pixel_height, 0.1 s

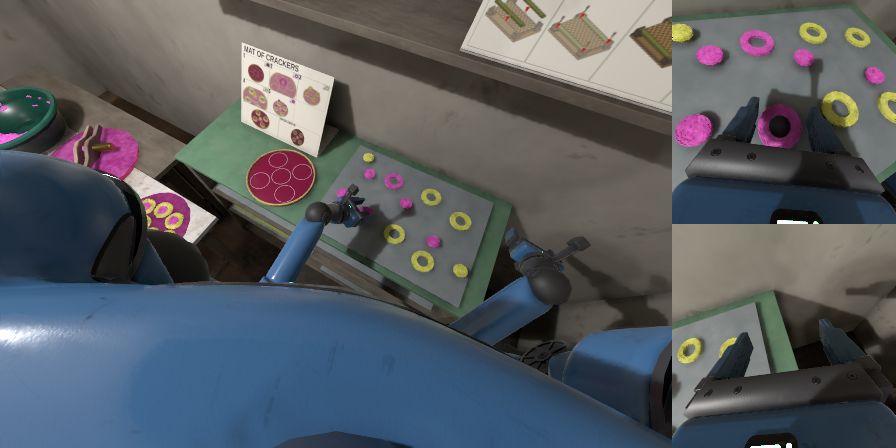R 549 612 222, 52 59 62, 77 0 -64, 94. L 107 707 383, 71 59 39, 49 0 -87, 67. Camera 772, 0 91 42, 100 0 0

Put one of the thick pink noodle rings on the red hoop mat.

R528243159 L366209065500500500500
